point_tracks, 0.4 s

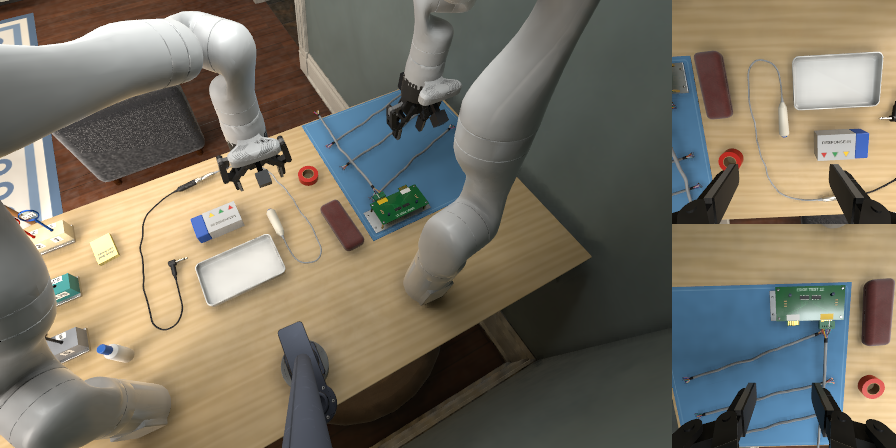R 175 -232 815, 0 48 88, -90 38 -21, 56. L -165 -101 743, 0 48 88, -91 36 -19, 85. Camera 1608, 0 -48 -88
0: (419.1, 84.3, 0.709)
1: (421.7, 121.1, 0.823)
2: (394.4, 131.3, 0.807)
10: (246.9, 138.8, 0.638)
11: (236.0, 185.1, 0.733)
12: (282.1, 169.1, 0.754)

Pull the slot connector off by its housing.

0: (395.8, 125.7, 0.731)
1: (401.3, 155.8, 0.845)
2: (374.7, 166.9, 0.828)
10: (246.9, 138.8, 0.638)
11: (236.0, 185.1, 0.733)
12: (282.1, 169.1, 0.753)
